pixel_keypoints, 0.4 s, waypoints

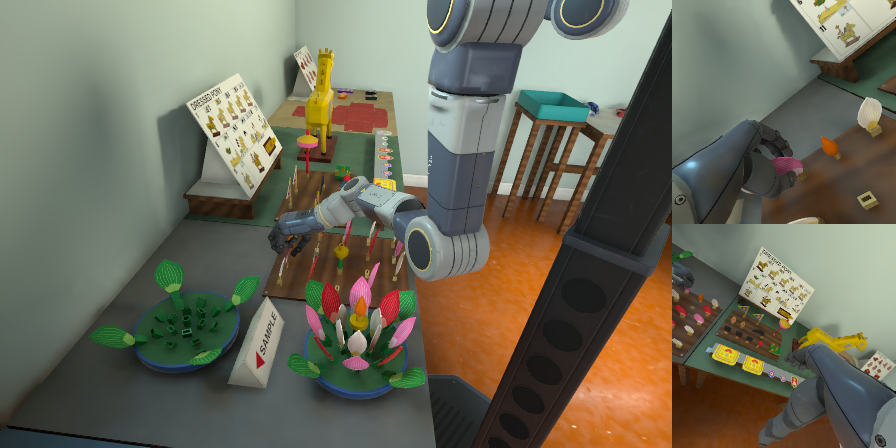R 374 -399 1060, -5 85 53, -94 -22 25, 96, tips 15 -12 123, 21 106 124, 4 106 125, -13 107 122, -28 104 102. L -118 61 922, -31 79 53, 95 31 8, 19, tips 15 -30 124, 24 -64 125, 7 -64 125, -10 -40 66, -21 -39 60. Base. Camera 604, 5 -85 -53

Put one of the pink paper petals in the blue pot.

R643215500t500500500 L464478501456540500445534501t500495500i500505500m500505500l500500500 B500500500
